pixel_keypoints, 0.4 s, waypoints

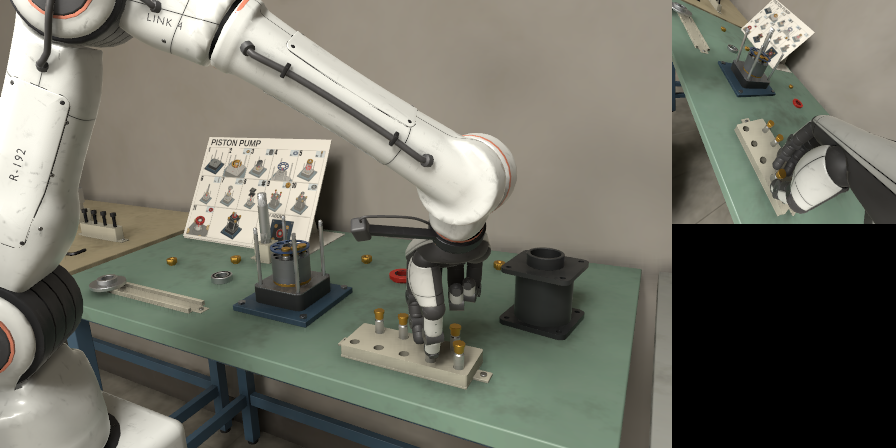R 134 160 749, 6 96 29, 3 -29 96, 15, tips 22 47 176, 34 83 178, 9 83 178, -14 57 94, -30 56 84. Base. Camera 432, -5 -96 -28

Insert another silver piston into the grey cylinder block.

R591547500593672506591659493t500503500i500492500m500496500r500500500l500500500 B500500500
